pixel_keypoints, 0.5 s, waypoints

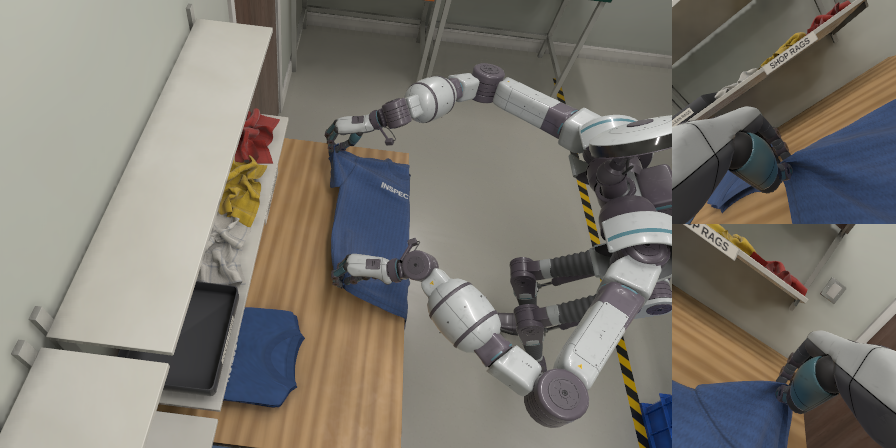R 0 -267 1755, -41 50 76, -91 -31 -28, 0, tips 23 52 152, 30 71 155, 6 67 153. L 27 166 1487, -44 49 75, 89 33 31, 0, tips 23 -50 151, 30 -71 154, 6 -72 154. Base. Camera 2194, 7 -58 -81

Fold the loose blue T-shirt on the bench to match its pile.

R495366526483398524478395524t501519492i499482493m501496498 L513564522494588518491587520t502484494i499513495m500506497 B500500500
